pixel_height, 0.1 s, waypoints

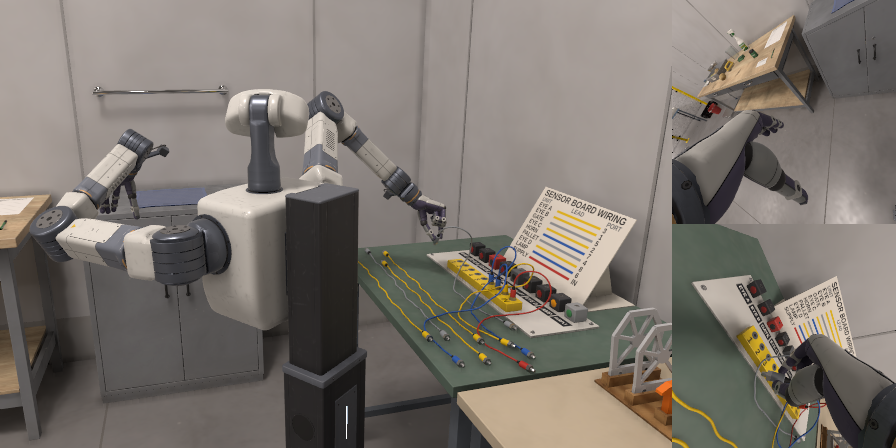R 322 562 1750, 24 91 -34, 89 -7 45, 3, tips 16 34 124, 16 59 126, 7 45 63, -10 43 56, -22 42 51. L -592 432 1554, 0 100 0, 80 0 -59, 96, tips 15 12 123, 21 -106 124, 4 -106 125, -13 -107 122, -28 -104 102. Base. Camera 710, 0 29 96, 100 0 0

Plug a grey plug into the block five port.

R453240147475496489497t501509498i501491497m500500501r500500500l501500500 L123211279 B500500500
